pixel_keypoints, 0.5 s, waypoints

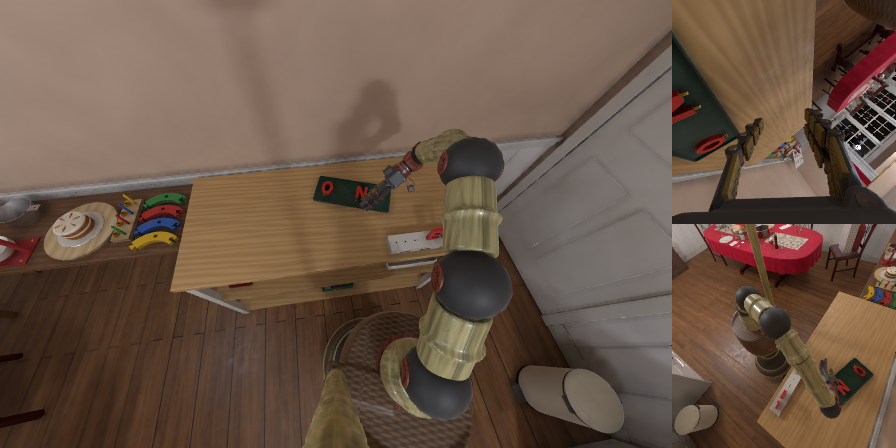R 124 -94 926, -71 61 35, -6 45 -89, 67. Base. Camera 1727, 0 -49 -87

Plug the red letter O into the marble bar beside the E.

R517411549501439555511456592 B500500500
